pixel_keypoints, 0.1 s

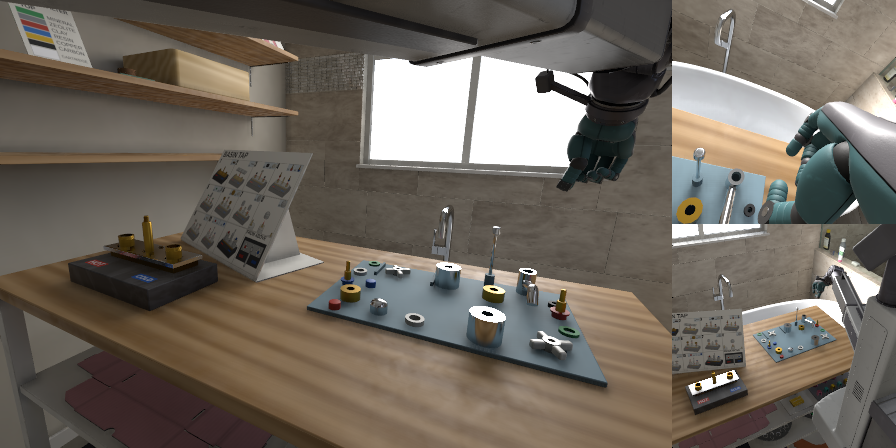R 382 -52 542, -20 92 35, 67 -13 73, 13, tips 17 25 104, 17 70 105, 6 36 86, -9 31 78, -18 32 70. Base. Camera 273, 3 -97 -22

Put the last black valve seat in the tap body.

R758393517721501519728497520t500500500i500499500m500500500r500500499l501500501 B500500500
